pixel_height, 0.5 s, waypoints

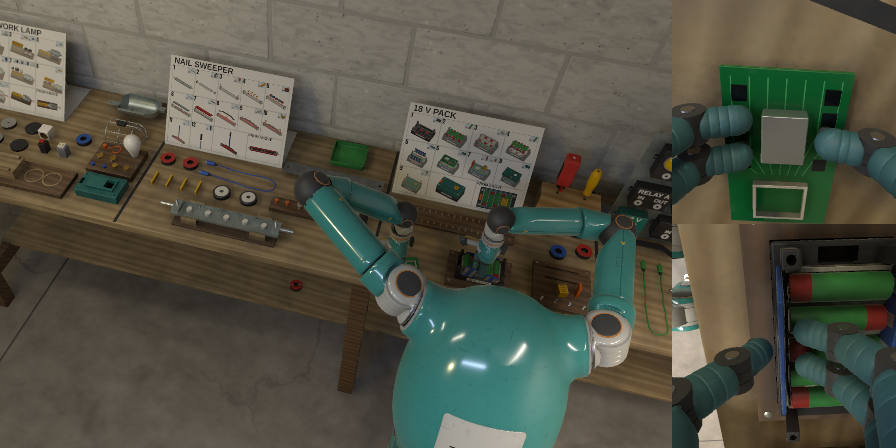R 496 1416 1050, 0 100 4, 21 -4 98, 12, tips 0 -15 145, 12 14 146, -12 14 146. L 263 1482 1104, 1 100 0, -4 0 100, 33, tips 0 25 129, 12 -25 130, -12 -25 130. Base. Camera 1485, 5 76 65, 100 -6 0

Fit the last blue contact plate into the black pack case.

R478270069500500500501t500500500i500501500m500500500 L393265002500500500491t500495500i500504501m500505500 B500500500
